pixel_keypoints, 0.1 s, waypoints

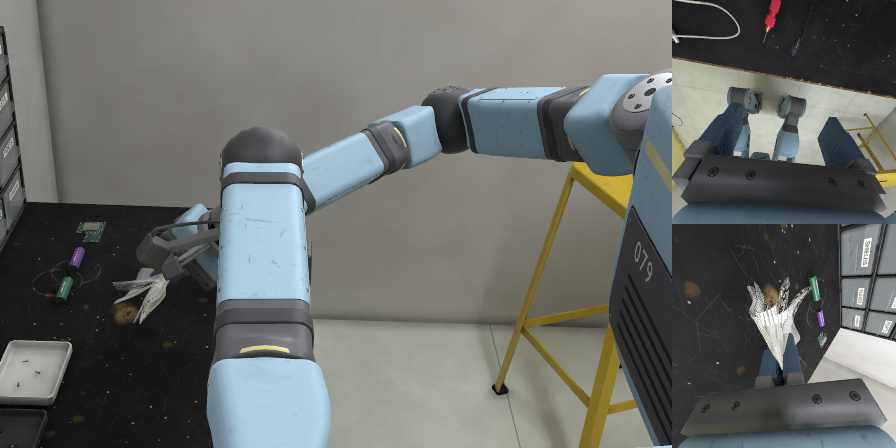R -229 65 1321, -73 46 51, -62 -75 -21, 3. L -75 100 961, -5 86 50, -1 -50 86, 94. Camera 1540, 5 -86 -50

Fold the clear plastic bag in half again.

R404549512335588505325562501 L425493500
